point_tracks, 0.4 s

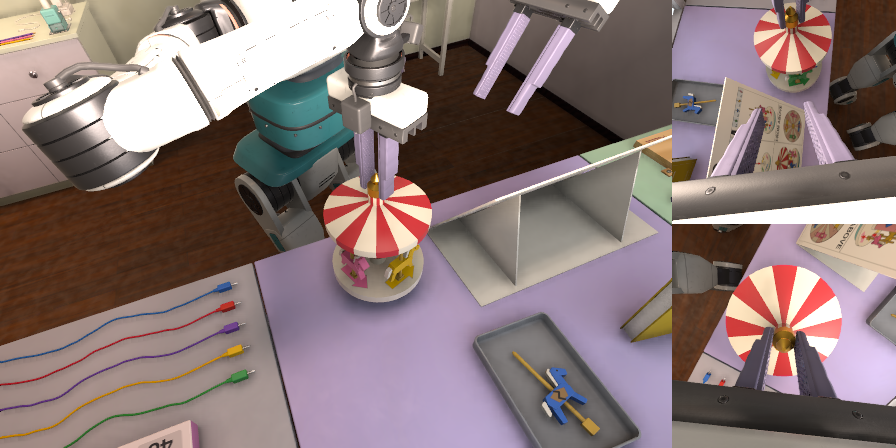R 63 -61 577, 10 66 75, 69 49 -53, 28. L 247 -191 564, -37 81 46, -56 -59 59, 52. Base. Camera 629, -9 -66 -75
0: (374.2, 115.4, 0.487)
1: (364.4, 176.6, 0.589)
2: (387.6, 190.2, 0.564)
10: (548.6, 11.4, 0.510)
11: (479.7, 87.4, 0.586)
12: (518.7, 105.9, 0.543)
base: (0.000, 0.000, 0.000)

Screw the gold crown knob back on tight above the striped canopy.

0: (374.3, 116.6, 0.487)
1: (375.8, 179.7, 0.583)
2: (375.1, 188.7, 0.570)
10: (548.6, 11.2, 0.509)
11: (479.7, 87.3, 0.585)
12: (518.7, 105.9, 0.543)
